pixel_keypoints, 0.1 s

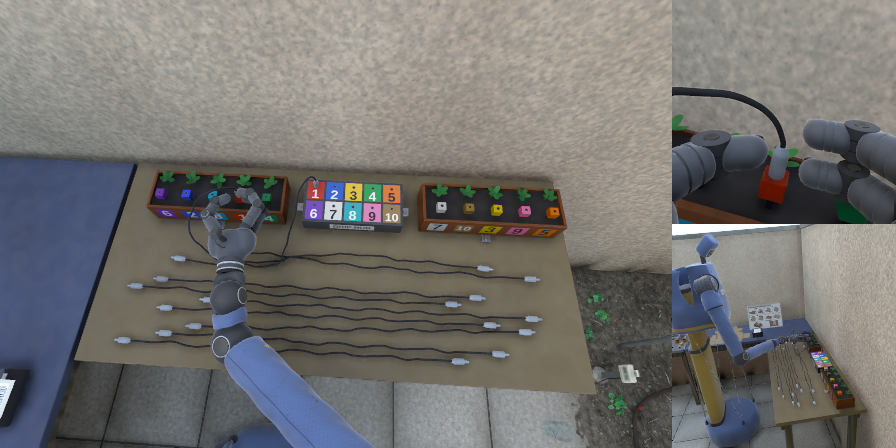R -250 -75 901, -7 -89 45, 99 -13 -11, 23, tips 0 -23 159, 15 22 160, -15 22 160. Base. Camera 927, -1 -41 -91

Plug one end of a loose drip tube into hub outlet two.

R393539459389471461403469462t500500500i500500500m500500500 B500500500
